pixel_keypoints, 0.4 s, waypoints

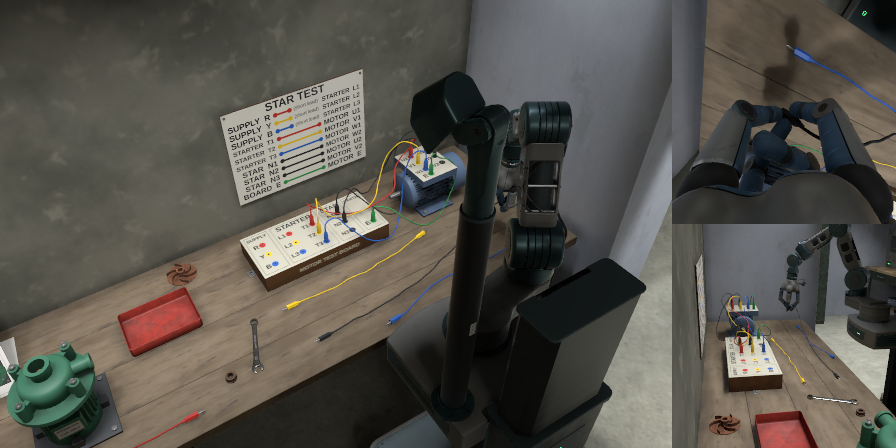R 486 -69 1692, 6 65 76, -98 18 -8, 0, tips 0 -16 157, 23 0 160, 0 -24 98, 1 0 147. Base. Camera 2006, -7 -74 -67

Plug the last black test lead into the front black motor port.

R669391488664434490656434492i482500493m500500500r507500495 B500500500
